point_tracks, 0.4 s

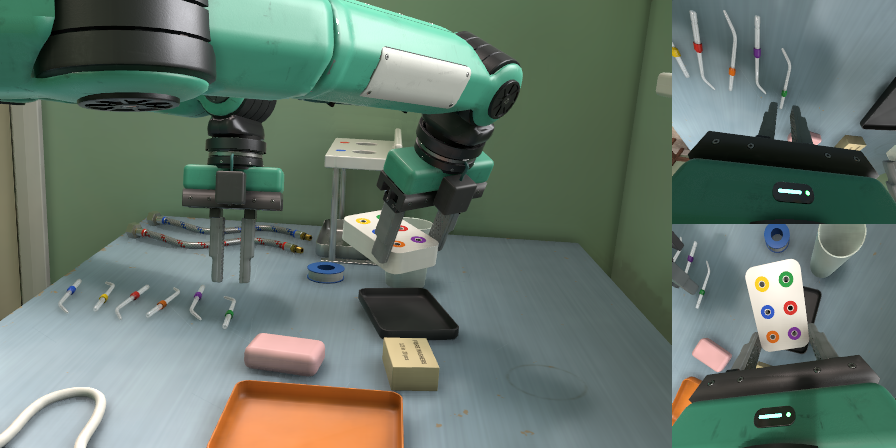R 83 22 820, -22 77 60, 84 -15 51, 67. L -121 55 842, -4 100 -1, 100 4 2, 20. Camera 322, 5 -97 -24
0: (442.3, 154.4, 0.748)
1: (377.3, 249.4, 0.798)
2: (438.9, 236.5, 0.842)
10: (234.3, 167.2, 0.844)
11: (247.6, 271.8, 0.843)
12: (212.8, 270.5, 0.842)

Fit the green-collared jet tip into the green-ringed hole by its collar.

0: (442.5, 154.2, 0.748)
1: (381.0, 248.3, 0.800)
2: (435.6, 236.8, 0.840)
10: (233.4, 182.0, 0.849)
11: (246.8, 286.0, 0.847)
12: (212.1, 284.8, 0.846)
